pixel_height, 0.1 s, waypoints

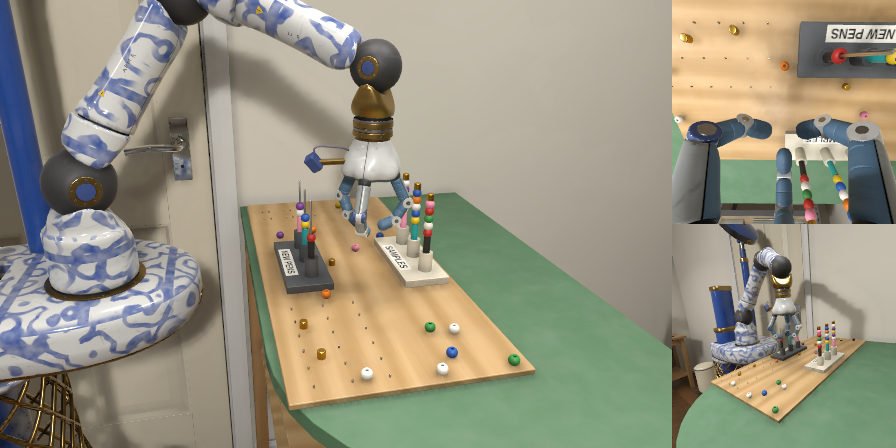R 54 322 779, -1 100 0, 29 1 96, 30, tips 0 -23 133, 20 12 133, -20 12 133. Base. Camera 446, 0 37 93, 100 -1 0

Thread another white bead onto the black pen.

R403265084500500499499t500500500i500500500m500500500 B500501500
